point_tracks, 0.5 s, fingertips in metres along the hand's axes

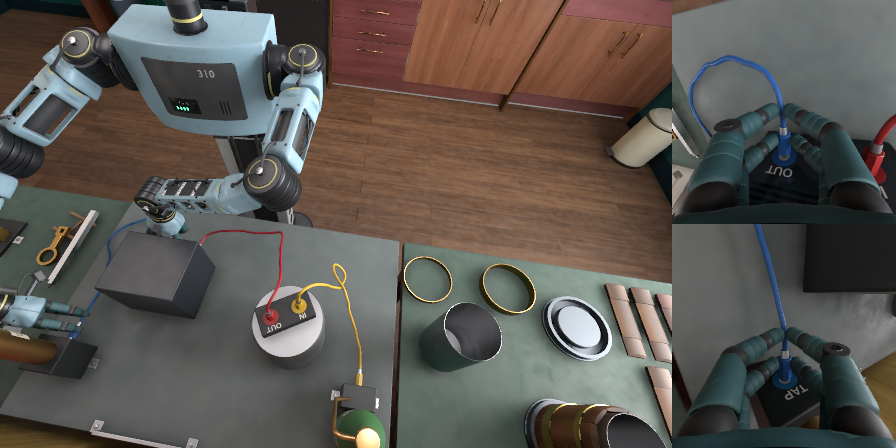R -640 239 744, 47 45 76, 88 -15 -46, 0, tips 18 -7 132, 19 9 133, -19 14 131, -19 -12 130. L -480 34 879, -30 45 84, 93 35 14, 2, tips 19 6 132, 19 -12 133, -19 -13 131, -19 13 130. Base. Camera 846, 4 -53 -85
0: (13.0, 308.5, 0.653)
1: (73.4, 320.1, 0.748)
2: (77.3, 320.1, 0.739)
3 thumb: (0.018, -0.007, 0.132)
4 index: (0.019, 0.009, 0.133)
5 middle: (-0.019, 0.014, 0.131)
6 ring: (-0.019, -0.012, 0.130)
10: (162.9, 215.1, 0.779)
11: (174.2, 236.1, 0.881)
12: (166.5, 233.4, 0.878)
13 thumb: (0.019, 0.006, 0.132)
14 index: (0.019, -0.012, 0.133)
15 middle: (-0.019, -0.013, 0.131)
16 ring: (-0.019, 0.013, 0.130)
base: (0.000, 0.000, 0.000)

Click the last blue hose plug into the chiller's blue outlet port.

0: (8.6, 314.2, 0.645)
1: (70.0, 325.4, 0.740)
2: (73.9, 325.5, 0.731)
3 thumb: (0.018, 0.022, 0.113)
4 index: (0.019, -0.032, 0.101)
5 middle: (-0.019, -0.024, 0.105)
6 ring: (-0.019, 0.025, 0.105)
10: (163.1, 214.7, 0.779)
11: (174.0, 235.5, 0.882)
12: (167.2, 233.1, 0.879)
13 thumb: (0.018, -0.024, 0.112)
14 index: (0.019, 0.030, 0.102)
15 middle: (-0.019, 0.025, 0.105)
16 ring: (-0.019, -0.024, 0.105)
